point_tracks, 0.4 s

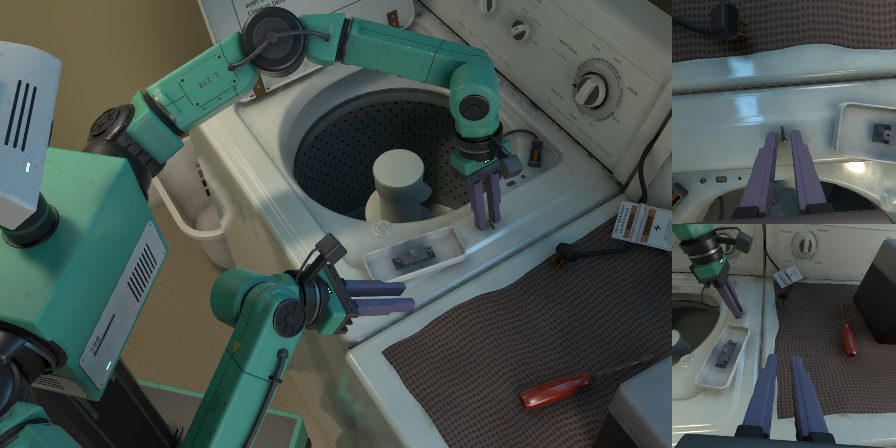R 83 95 990, 80 4 60, 40 71 -58, 15. L 237 -9 1193, 21 74 65, -85 46 -25, 16. Camera 979, -9 -60 -80
0: (324.0, 297.7, 0.918)
1: (392.7, 285.6, 1.000)
2: (404.9, 306.5, 0.979)
10: (480.0, 156.4, 1.116)
11: (477.3, 222.4, 1.188)
12: (495.6, 212.0, 1.197)

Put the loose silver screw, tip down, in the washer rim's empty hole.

0: (324.7, 297.6, 0.918)
1: (393.3, 285.6, 1.000)
2: (405.4, 306.4, 0.980)
10: (464.0, 147.7, 1.147)
11: (475.7, 221.0, 1.191)
12: (494.0, 210.6, 1.200)
